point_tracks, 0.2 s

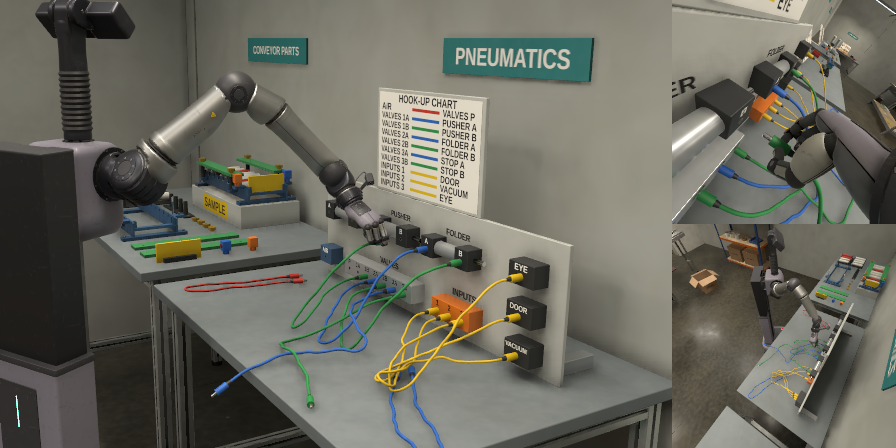R 101 50 1794, 30 88 37, 46 20 -86, 1, tips 15 29 90, 15 48 91, 5 38 53, -8 36 47. Base. Camera 1488, 1 -97 -23
0: (364.3, 198.3, 1.750)
1: (376.7, 243.8, 1.804)
2: (381.4, 245.9, 1.785)
3: (0.015, 0.029, 0.090)
4: (0.015, 0.048, 0.091)
5: (0.005, 0.038, 0.053)
6: (-0.008, 0.036, 0.047)
base: (0.000, 0.000, 0.000)

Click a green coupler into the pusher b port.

0: (366.6, 198.0, 1.754)
1: (379.0, 243.4, 1.807)
2: (383.5, 245.4, 1.789)
3: (0.018, 0.051, 0.075)
4: (0.020, 0.027, 0.074)
6: (-0.008, 0.035, 0.048)
